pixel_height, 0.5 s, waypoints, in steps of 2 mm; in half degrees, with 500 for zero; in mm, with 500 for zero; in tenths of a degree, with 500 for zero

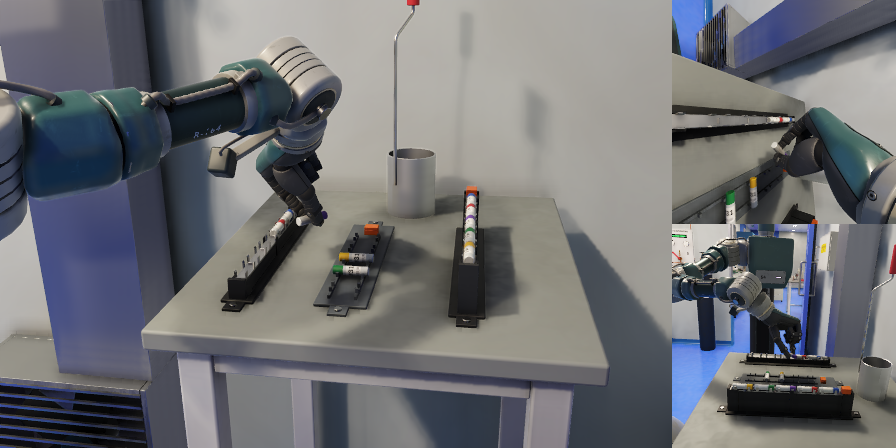R -41 273 820, 38 88 28, -58 0 81, 0, tips 15 35 125, 17 56 126, 6 44 67, -10 41 59, -22 41 54. Base. Camera 1214, -1 33 94, 100 3 0

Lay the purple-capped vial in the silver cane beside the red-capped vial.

R282216469500455500499t501506498i501493498m500500500r500500501l500499500 B500500500
